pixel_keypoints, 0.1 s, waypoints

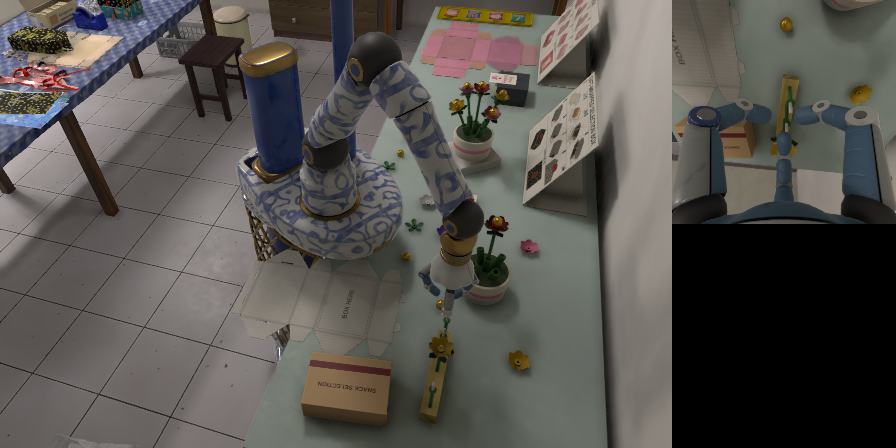R 238 165 1122, 3 69 72, 76 45 -46, 29, tips 0 -24 132, 19 11 132, -19 11 132. Base. Camera 1085, -5 -71 -70

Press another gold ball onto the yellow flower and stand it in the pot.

R615553509596597508619615508t500499500i501501501m499501501 B500500500
